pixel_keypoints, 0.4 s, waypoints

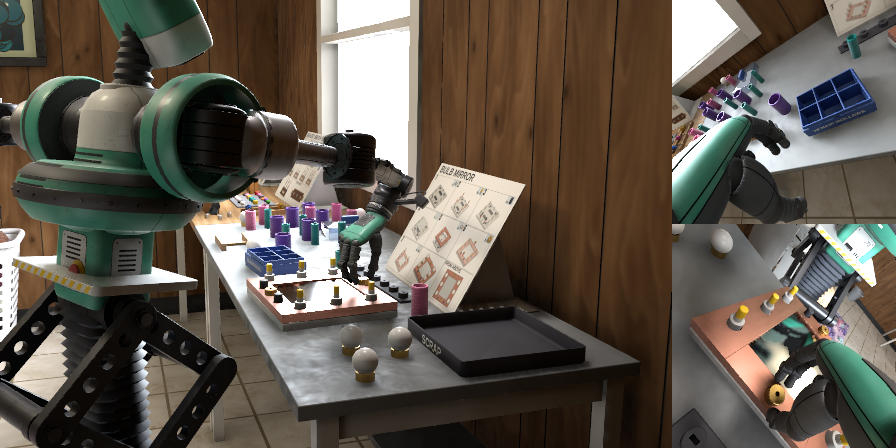R 56 112 1579, -2 98 20, -78 11 -62, 32, tips 15 23 125, 24 70 126, 6 70 125, -10 40 66, -22 39 60. L -337 -32 1808, 1 98 19, -80 13 -59, 61, tips 15 -9 125, 24 -85 125, 6 -84 125, -10 -41 66, -21 -39 60. Base. Camera 1222, -1 -98 -19

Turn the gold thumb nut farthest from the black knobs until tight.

R527496499533575496519579502t500506500i500492500m500493500r500500499l500500500 L361407500347482499379476501t500500500i500499500m500499500r500500500l500500500 B500500500
